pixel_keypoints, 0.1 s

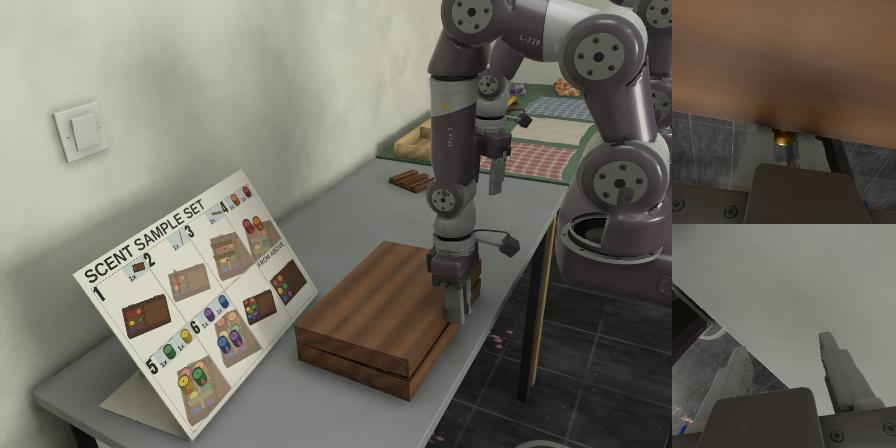R 325 -89 1220, 4 90 44, -48 -37 79, 61. L 213 152 960, 14 91 40, 52 -41 75, 21. Base. Camera 650, -6 -89 -45

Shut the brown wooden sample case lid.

R650360499 L615544504624627500617643505 B500500500
